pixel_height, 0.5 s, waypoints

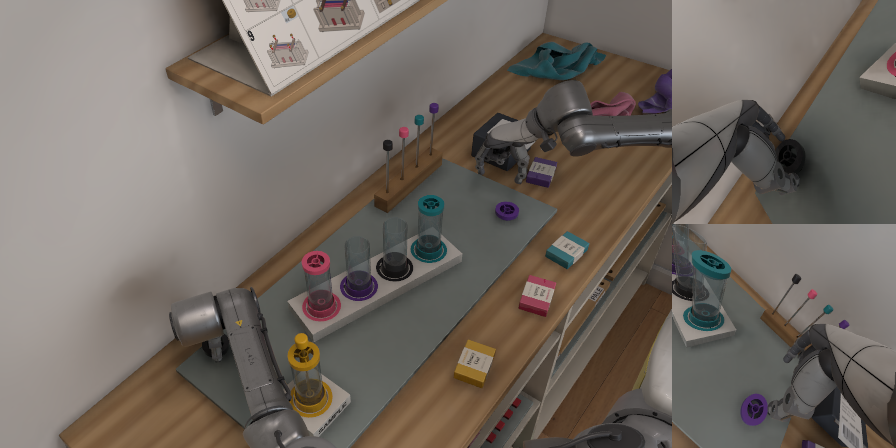R 307 949 1124, 0 100 0, -87 0 49, 45, tips 12 9 134, 16 93 136, 7 47 80, -11 43 71. L -305 1048 771, 0 100 0, 34 0 -94, 37, tips 13 -14 134, 16 -87 135, 7 -47 80, -11 -44 71. Base. Camera 1084, -4 69 72, 100 6 0

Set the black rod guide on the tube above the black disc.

R499173135t500500500i500500500m500500500r500500499 L214341032501500500491t500496500i500509500m500500499r500500499 B500500500
